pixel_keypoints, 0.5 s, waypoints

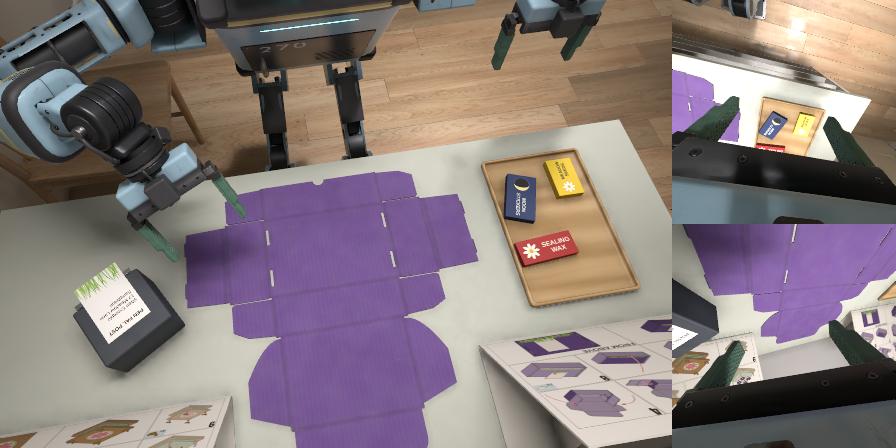R -195 10 675, 46 71 54, 84 -54 0, 110. L 326 -278 748, 2 42 91, 99 -15 5, 110. Base. Camera 784, -2 -42 -91

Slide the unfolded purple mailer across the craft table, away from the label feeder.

R321370513309455563390435571 L726154500 B500500500
